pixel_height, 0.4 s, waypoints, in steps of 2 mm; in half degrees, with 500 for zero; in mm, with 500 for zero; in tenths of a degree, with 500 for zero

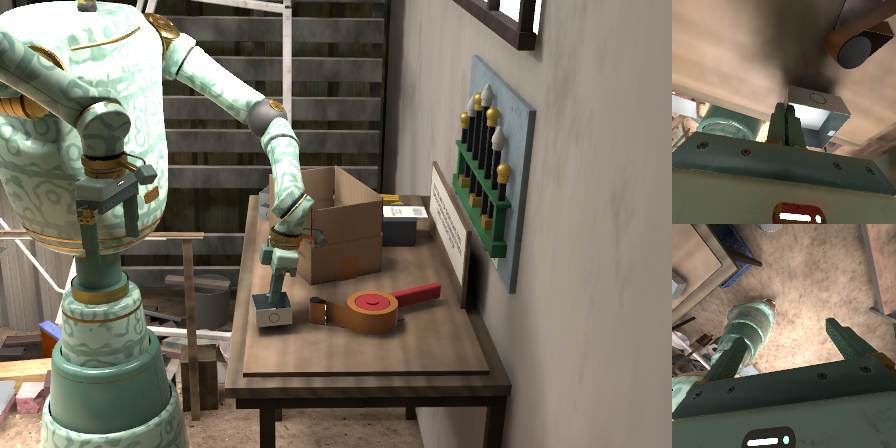R -349 554 1244, 2 100 0, -28 0 -96, 110. L -116 830 1601, -18 98 -5, 23 -1 -97, 2. Base. Camera 1693, 1 38 92, 100 -2 0

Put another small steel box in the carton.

R112242569 L293229494500492501498 B500500500
